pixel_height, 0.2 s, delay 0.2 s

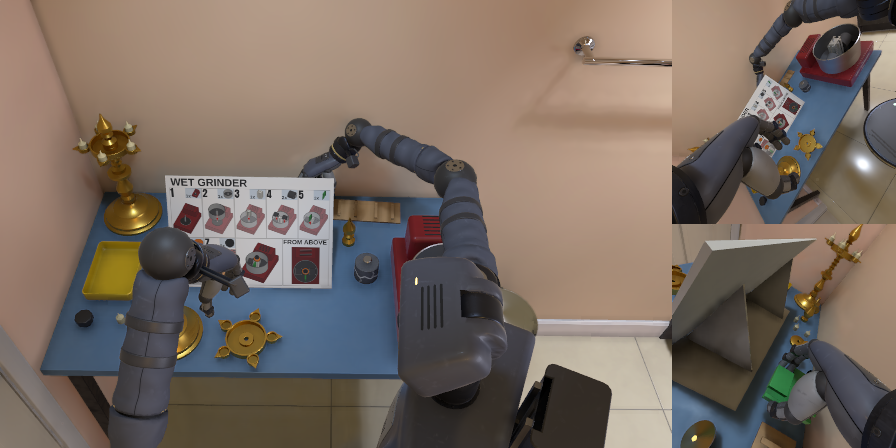R -22 1148 1121, -2 98 -19, -100 -2 -1, 51, tips 15 12 124, 23 79 125, 6 78 125, -10 42 57, -22 41 52. L -173 829 569, -11 99 -9, -41 -12 -90, 44, tips 15 -18 124, 24 -76 125, 6 -77 125, -10 -41 66, -22 -39 59. Base. Camera 1254, 2 75 67, 100 -3 0

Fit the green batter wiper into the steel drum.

R322175207494491497485t502523496i499488499m500489498r499501499l500500500 L243306393492532512501t500500500i500500500m500500500r500500500l500500499 B500500500
